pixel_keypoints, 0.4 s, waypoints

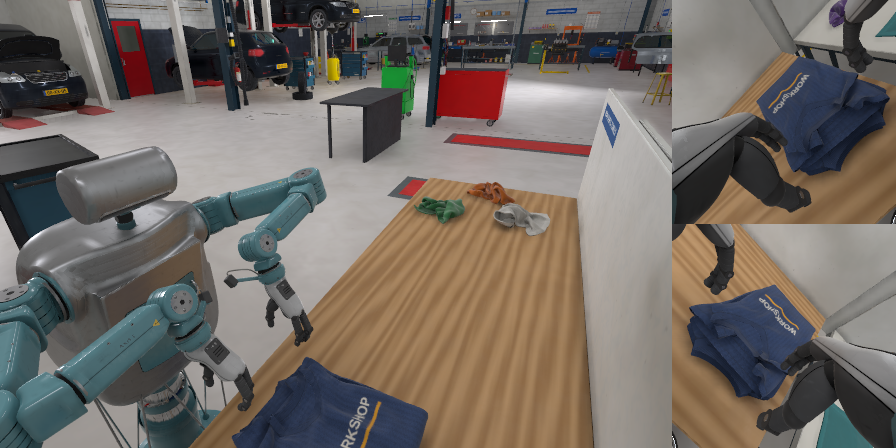R -219 335 756, -13 85 51, 90 32 -29, 70, tips 15 5 125, 21 89 126, 4 90 125. L -122 258 904, -13 84 53, -84 -37 39, 70, tips 15 -4 124, 21 -89 125, 4 -89 125. Base. Camera 1623, -3 -89 -45

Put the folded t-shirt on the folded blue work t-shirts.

R441745472416756500448795512t500500500i500500500m500500500 L492646486458681466486713487t500500500i500499500m500500500 B500500500
